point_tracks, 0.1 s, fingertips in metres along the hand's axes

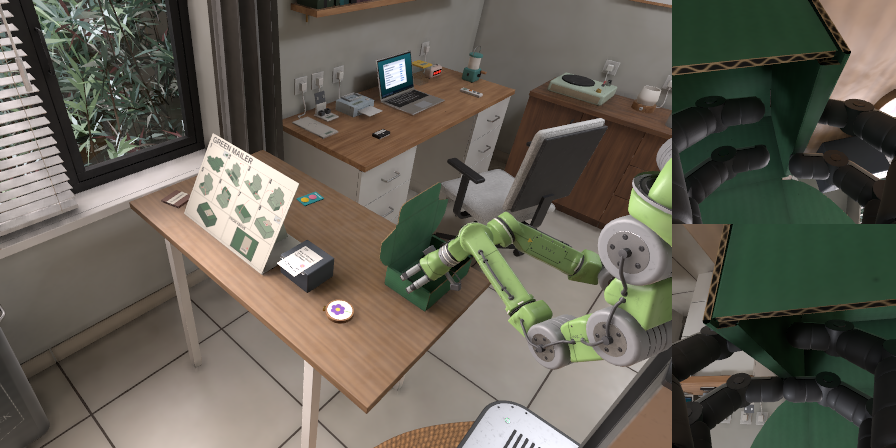R 361 81 1422, -37 26 89, -84 32 -44, 10, tips 19 -16 130, 18 10 128, -18 6 122, -18 -7 123. L 209 169 1290, -58 53 63, -62 22 -75, 24, tips 18 20 132, 18 -20 130, -18 -17 130, -18 11 122. Base. Camera 953, 7 -80 -60
0: (472.7, 239.8, 1.315)
1: (451.8, 246.8, 1.428)
2: (445.0, 250.1, 1.415)
3 thumb: (0.019, -0.016, 0.130)
4 index: (0.018, 0.010, 0.128)
5 middle: (-0.018, 0.006, 0.122)
6 ring: (-0.018, -0.007, 0.123)
10: (437.3, 261.9, 1.215)
11: (403.6, 283.9, 1.274)
12: (411.2, 279.1, 1.307)
13 thumb: (0.018, 0.020, 0.132)
14 index: (0.018, -0.020, 0.130)
15 middle: (-0.018, -0.017, 0.130)
16 ring: (-0.018, 0.011, 0.122)
base: (0.000, 0.000, 0.000)

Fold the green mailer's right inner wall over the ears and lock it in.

0: (471.7, 240.9, 1.322)
1: (452.0, 248.5, 1.436)
2: (443.3, 252.6, 1.419)
3 thumb: (0.019, -0.021, 0.131)
4 index: (0.018, 0.017, 0.129)
5 middle: (-0.018, 0.015, 0.128)
6 ring: (-0.018, -0.015, 0.128)
10: (434.9, 263.8, 1.216)
11: (402.3, 286.9, 1.275)
12: (411.0, 280.8, 1.312)
13 thumb: (0.018, 0.023, 0.130)
14 index: (0.018, -0.022, 0.130)
15 middle: (-0.018, -0.022, 0.130)
16 ring: (-0.018, 0.029, 0.133)
